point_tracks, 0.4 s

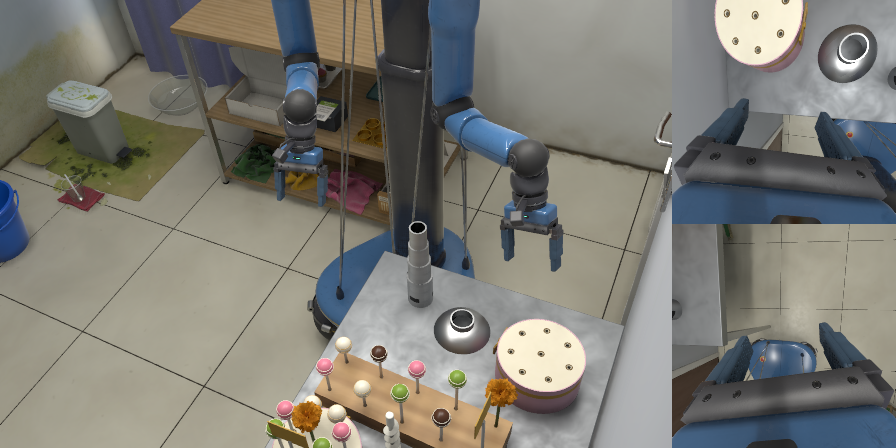R -83 -64 1645, -1 90 43, -95 -14 28, 94. L 409 72 1438, 14 91 40, -74 -17 65, 94. Base. Camera 1290, -11 -69 -72
0: (299.6, 148.5, 1.594)
1: (322.9, 199.3, 1.629)
2: (278.2, 193.1, 1.661)
10: (529.2, 205.0, 1.390)
11: (506.3, 252.2, 1.475)
12: (556.9, 263.2, 1.402)
base: (0.000, 0.000, 0.000)

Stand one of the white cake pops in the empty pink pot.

0: (299.2, 148.5, 1.594)
1: (322.5, 199.3, 1.630)
2: (277.9, 193.2, 1.661)
10: (528.8, 204.9, 1.390)
11: (505.9, 252.1, 1.475)
12: (556.5, 263.0, 1.401)
base: (0.020, -0.053, 0.150)
